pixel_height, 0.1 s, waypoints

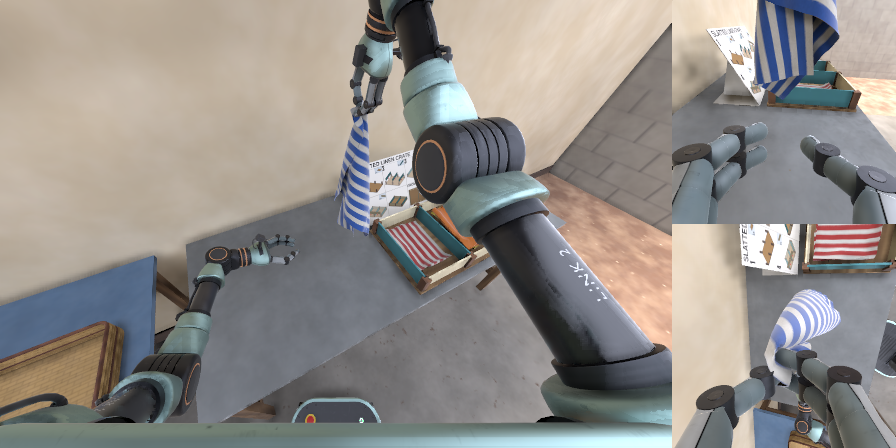R 59 215 563, -14 96 24, 50 28 -82, 0, tips 0 -5 145, 12 1 146, -12 2 147. L -153 645 467, 84 31 45, 47 0 -88, 29, tips 0 24 145, 12 -23 146, -12 -23 147. Base. Head 0 48. Camera 852, 0 74 67, 100 0 0

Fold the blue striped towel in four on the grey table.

R360107638500500500500t500528481i500478487m500477486 L292247207501501501501t500501500i500500500m500500500 E500498
